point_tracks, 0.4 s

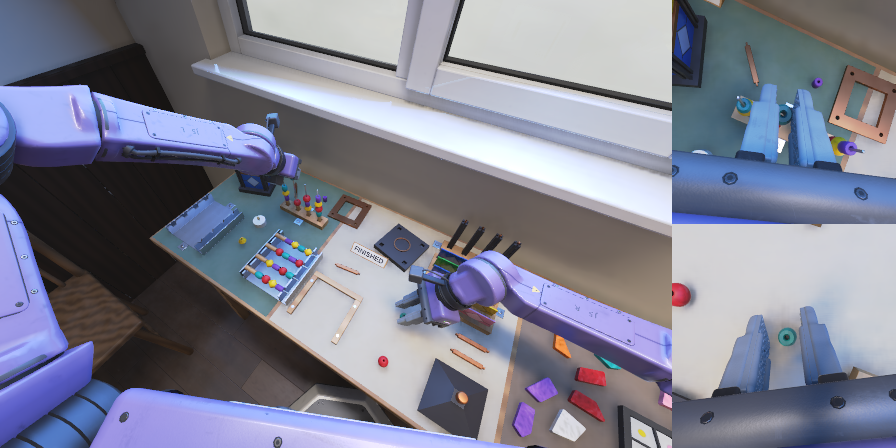R 154 201 588, -50 52 69, 4 -79 62, 28. L -117 -138 693, 19 0 98, 95 23 -18, 15. Base. Head 7 52. Camera 625, 0 -62 -79
0: (445.2, 294.2, 0.505)
1: (404.6, 322.5, 0.573)
2: (401.9, 301.5, 0.603)
10: (272.1, 160.7, 0.575)
11: (297.3, 172.7, 0.689)
12: (285.3, 170.1, 0.696)
base: (0.000, 0.000, 0.000)
head: (0.123, 0.908)

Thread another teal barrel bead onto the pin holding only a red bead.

0: (442.7, 297.5, 0.518)
1: (403.3, 324.8, 0.586)
2: (400.7, 304.1, 0.616)
10: (277.5, 182.5, 0.627)
11: (297.7, 189.9, 0.743)
12: (291.2, 188.4, 0.746)
head: (0.125, 0.908)
